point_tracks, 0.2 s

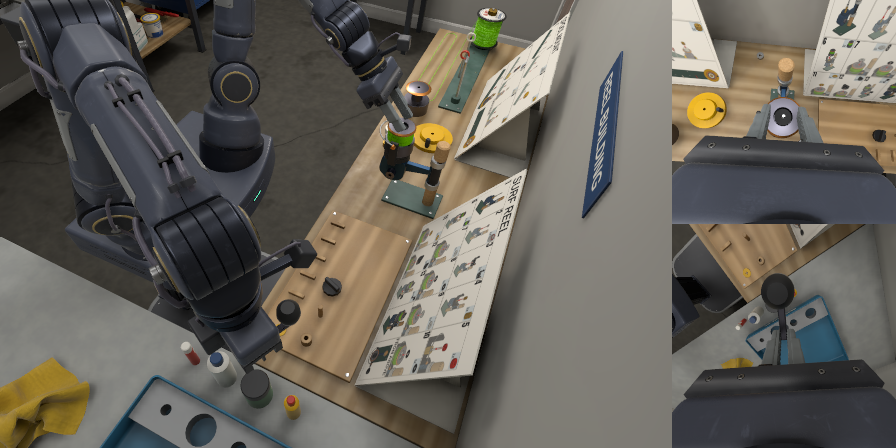R -111 156 530, -2 61 79, 63 62 -47, 9. L 146 -228 914, 56 69 45, -43 71 -56, 38. Base. Camera 802, 2 -61 -79
0: (230.0, 302.9, 0.435)
1: (241.3, 337.9, 0.537)
2: (253.4, 355.3, 0.524)
10: (373.1, 71.4, 0.860)
11: (397.2, 126.3, 0.898)
12: (406.2, 111.1, 0.931)
base: (0.000, 0.000, 0.000)

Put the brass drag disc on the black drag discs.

0: (229.5, 302.8, 0.435)
1: (242.8, 340.3, 0.535)
2: (251.2, 352.4, 0.526)
10: (362.8, 69.1, 0.841)
11: (387.0, 126.0, 0.877)
12: (397.5, 110.3, 0.910)
